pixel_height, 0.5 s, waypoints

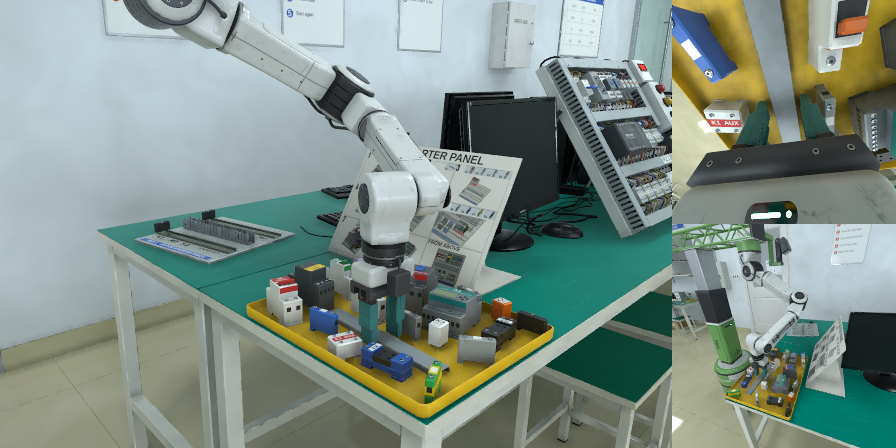R 74 396 788, 0 100 0, 79 0 62, 45. Base. Camera 418, 0 26 96, 100 0 0

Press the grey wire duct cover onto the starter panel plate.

R381334017500500500460 B500500500
